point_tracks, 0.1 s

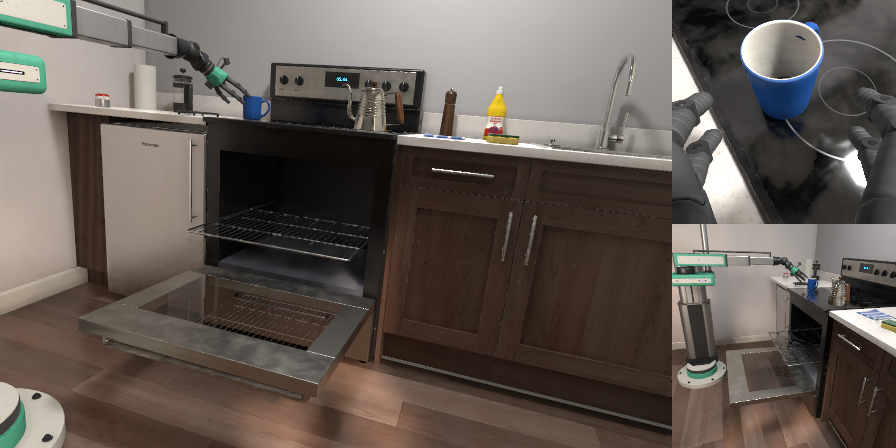R -406 -518 1764, 56 52 64, 63 24 -74, 115, tips 18 -66 146, 18 65 147, -18 66 147, -18 -66 147. Camera 951, 8 -97 -24
0: (214.4, 75.3, 1.686)
1: (228.8, 96.6, 1.814)
2: (243.9, 97.2, 1.714)
3: (0.018, -0.066, 0.146)
4: (0.018, 0.065, 0.147)
5: (-0.018, 0.066, 0.147)
6: (-0.018, -0.066, 0.147)

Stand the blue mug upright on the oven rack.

0: (225.5, 78.8, 1.716)
1: (237.7, 101.1, 1.840)
2: (252.7, 102.1, 1.743)
3: (0.019, -0.065, 0.146)
4: (0.018, 0.062, 0.147)
5: (-0.018, 0.062, 0.147)
6: (-0.018, -0.063, 0.147)
